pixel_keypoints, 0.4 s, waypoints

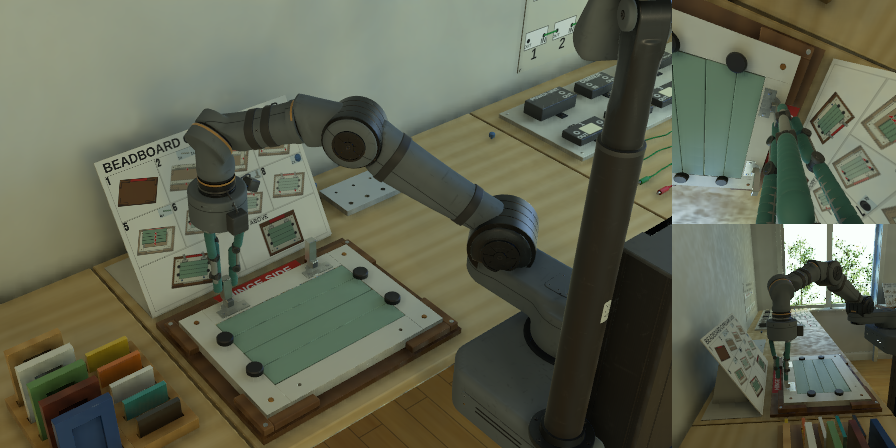R -204 99 1659, -2 81 59, -99 6 -13, 21. Base. Camera 1906, 0 -82 -58

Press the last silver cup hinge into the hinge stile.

R383501500401580501372583500 B500500500
